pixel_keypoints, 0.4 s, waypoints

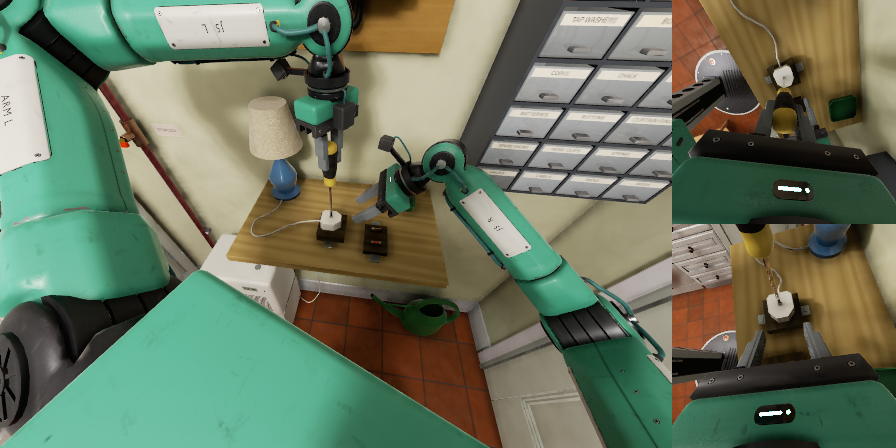R 57 -37 540, -68 38 62, 18 -74 65, 56. L -12 -129 449, 1 66 75, 65 -57 50, 28. Camera 1331, 0 -67 -75

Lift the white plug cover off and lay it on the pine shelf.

R566439500 L491304497498402471487403522
